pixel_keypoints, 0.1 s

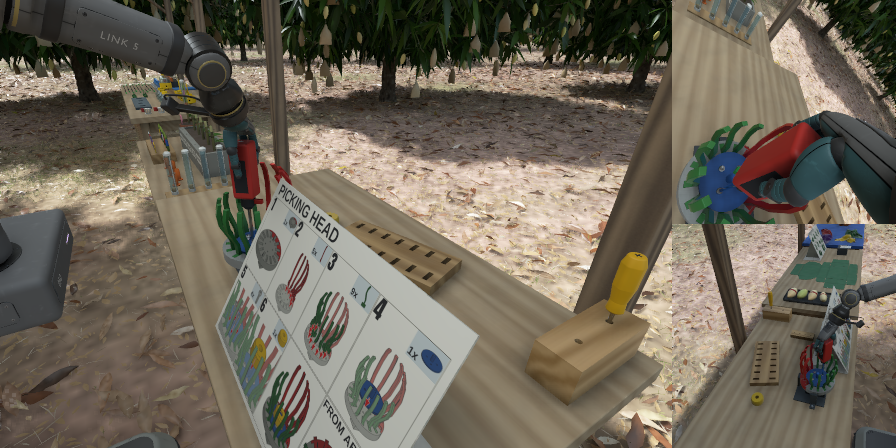R -176 -107 696, -1 90 43, 24 -42 88, 35, tips 11 15 104, 20 62 105, 5 63 105. Base. Camera 479, 0 -89 -46

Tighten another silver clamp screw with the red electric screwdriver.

R401321502403423512412413492t506539485i498481495m499480492 B500500500
